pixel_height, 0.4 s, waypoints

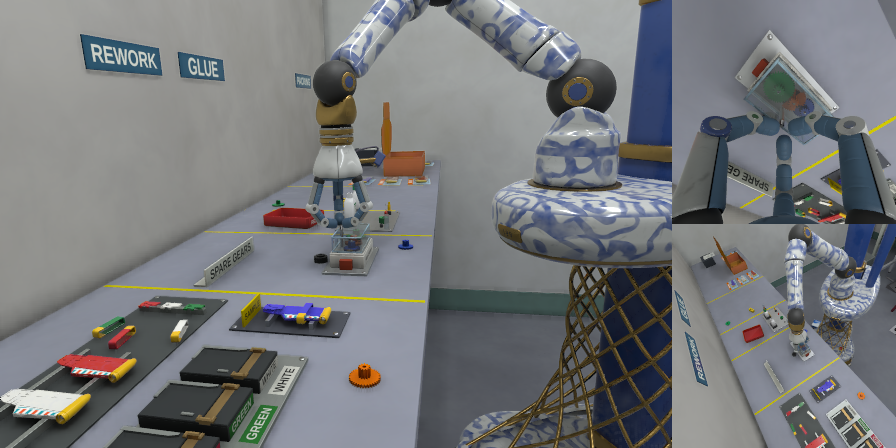R -3 214 824, -1 100 0, 2 0 -100, 12, tips 0 -14 133, 12 7 133, -12 7 132. Base. Camera 282, -1 25 97, 100 4 0

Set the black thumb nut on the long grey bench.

R339225070501403500501i500500501m500500501
